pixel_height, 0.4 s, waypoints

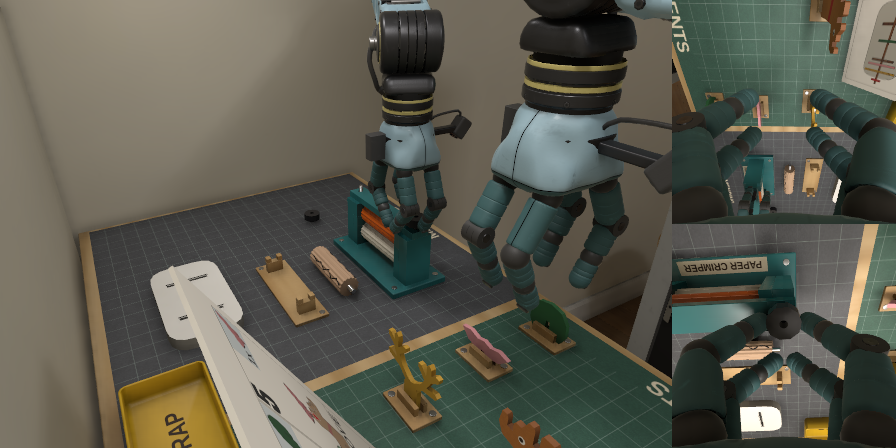R 80 300 585, 0 100 0, 42 0 -91, 22, tips 18 -19 131, 19 19 131, -19 10 128, -19 -9 128. L 152 220 333, 0 100 0, -89 0 -46, 39, tips 18 28 131, 19 -27 131, -19 -28 131, -19 28 131. Base. Camera 411, -1 46 89, 100 3 0

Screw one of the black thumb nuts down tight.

R403211111500630500485t500506498i500491497m500500501r500498501 L536270191500500500500t500500500i500500500m500500500r500500500 B500500500
